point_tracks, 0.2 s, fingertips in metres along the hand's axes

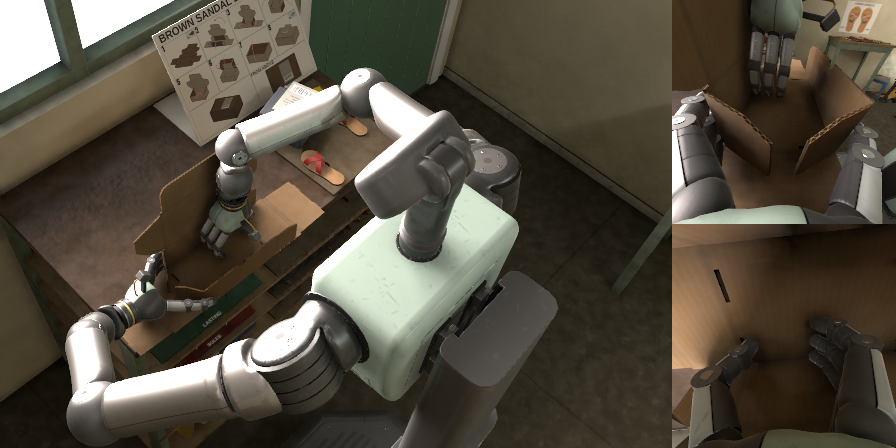R -247 30 1781, -17 54 83, -70 53 -49, 60, tips 0 -40 145, 23 38 147, 0 38 146, -23 38 146. L -327 117 1689, 67 -42 61, 71 61 -36, 126, tips 0 81 140, 23 -80 142, 0 -78 144, -23 -78 144. Base. Camera 2348, 8 -58 -81
0: (230.8, 207.3, 1.682)
1: (241.0, 226.9, 1.800)
2: (214.4, 245.5, 1.761)
3 thumb: (0.000, -0.040, 0.145)
4 index: (0.023, 0.038, 0.147)
5 middle: (0.000, 0.038, 0.146)
6 ring: (-0.023, 0.038, 0.146)
10: (140.8, 303.0, 1.615)
11: (207.6, 297.8, 1.663)
12: (164.8, 255.7, 1.715)
13 thumb: (0.000, 0.081, 0.140)
14 index: (0.023, -0.080, 0.142)
15 middle: (0.000, -0.078, 0.144)
16 ring: (-0.023, -0.078, 0.144)
base: (0.000, 0.000, 0.000)

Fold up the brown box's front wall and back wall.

0: (231.6, 211.3, 1.691)
1: (241.9, 229.6, 1.811)
2: (214.9, 248.6, 1.772)
3 thumb: (0.000, -0.041, 0.146)
4 index: (0.023, 0.046, 0.149)
5 middle: (0.000, 0.038, 0.147)
6 ring: (-0.023, 0.038, 0.147)
10: (141.5, 303.0, 1.617)
11: (207.7, 297.2, 1.665)
12: (166.2, 256.5, 1.716)
13 thumb: (0.000, 0.074, 0.144)
14 index: (0.023, -0.076, 0.145)
15 middle: (0.000, -0.070, 0.147)
16 ring: (-0.023, -0.065, 0.149)
